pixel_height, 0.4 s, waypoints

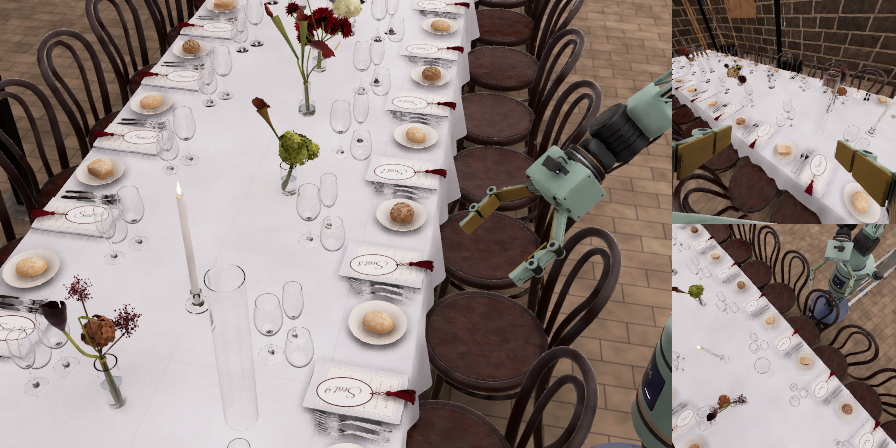R 303 1000 1074, -71 60 -36, -35 14 93, 176. Base. Camera 1574, 1 65 76, 100 -1 0

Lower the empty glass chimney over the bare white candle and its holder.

R448239541501510501501 B500500500
